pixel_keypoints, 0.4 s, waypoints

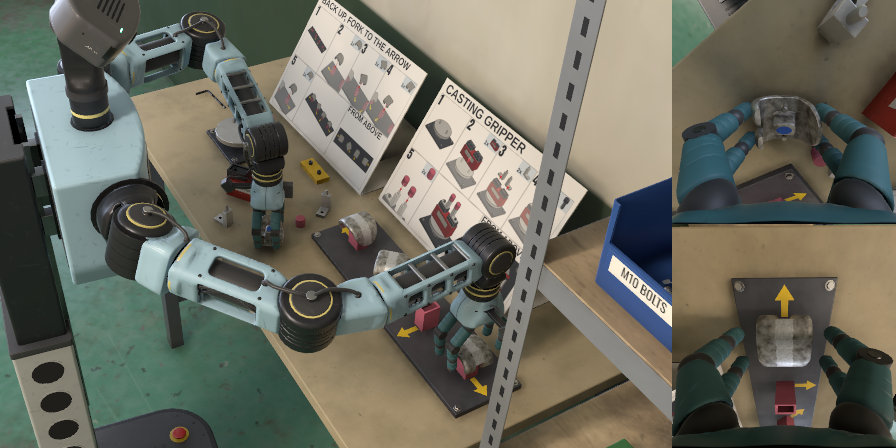R 230 209 1550, -3 76 64, -87 30 -39, 83, tips 18 -49 131, 19 50 131, -19 50 131, -19 -49 131. L -136 13 1840, -3 76 65, 4 -65 76, 61, tips 18 39 130, 19 -39 131, -19 -39 131, -19 39 131. Base. Camera 2116, 3 -76 -65

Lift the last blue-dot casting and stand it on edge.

R642595492657654493608686493t500500500i500500500m500500500r500499500 L431423491435479488431510494t500475495i500538489m500539489r500463490 B500500500
